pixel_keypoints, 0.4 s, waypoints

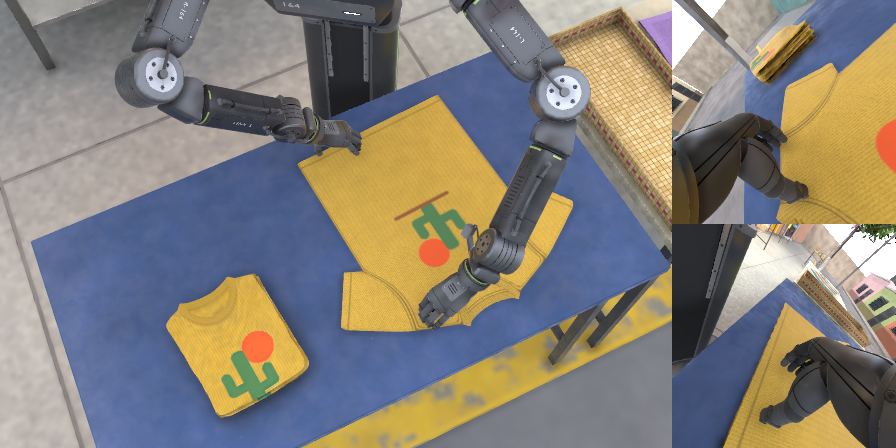R -1 -167 1692, 4 43 90, 95 -30 11, 59, tips 13 4 105, 18 75 105, 3 75 105, -10 76 102, -23 77 91. L 206 160 1535, 4 44 90, 87 -45 18, 59, tips 13 -4 105, 18 -75 105, 3 -75 105, -10 -76 102, -23 -77 91. Base. Camera 2268, -4 -44 -90

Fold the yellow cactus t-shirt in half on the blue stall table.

R498339508481394507517375508t500500500i500500500m500501500r500500500 L608586501621604501585634501t500500500i500500500m500500500r500500500 B500500500
